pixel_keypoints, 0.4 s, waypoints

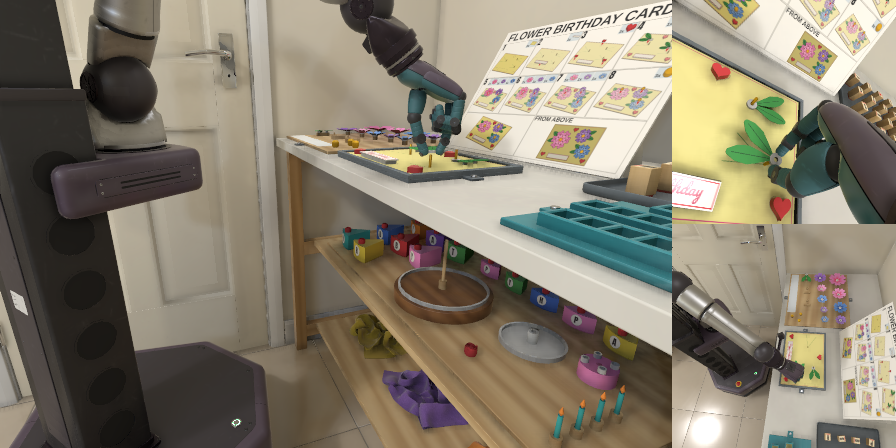R 161 -127 632, 3 95 32, 99 -6 9, 4, tips 15 31 125, 16 58 126, 7 44 70, -10 41 62, -21 40 57. Base. Camera 901, 0 -95 -31

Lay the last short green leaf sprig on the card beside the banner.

R599273504590389504601389503t500503499i500497499m500500501r500499500l500500500 B500500500
